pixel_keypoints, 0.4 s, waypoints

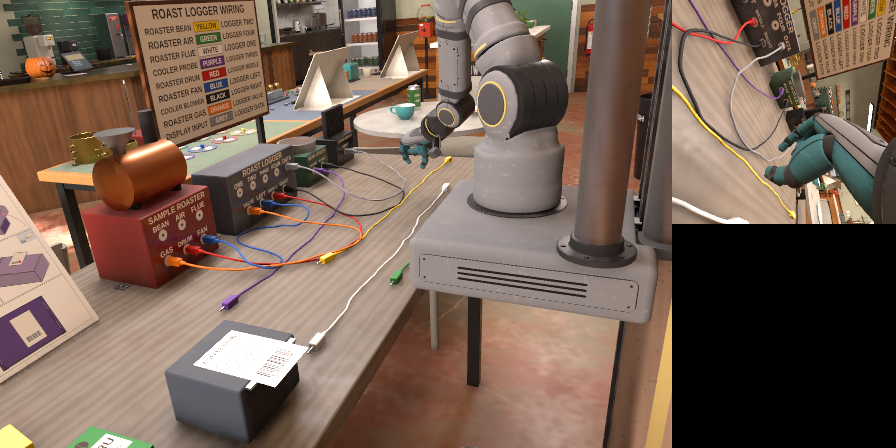R 192 -149 1283, 19 63 75, -79 -35 50, 15, tips 12 20 104, 12 59 105, 5 36 62. Base. Camera 448, -8 -92 -37

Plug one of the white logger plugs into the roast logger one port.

R596364495612415500595414499t499500500i500500500m500501500 B500500500
